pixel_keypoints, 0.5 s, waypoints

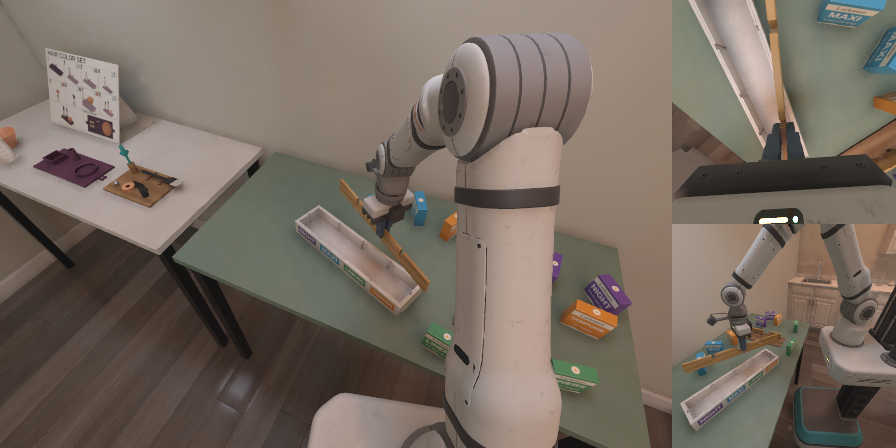R 119 18 817, -1 67 75, 87 -35 33, 7. Base. Camera 1588, 0 -67 -74

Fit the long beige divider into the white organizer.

R526481560519531554524525554 B500500500
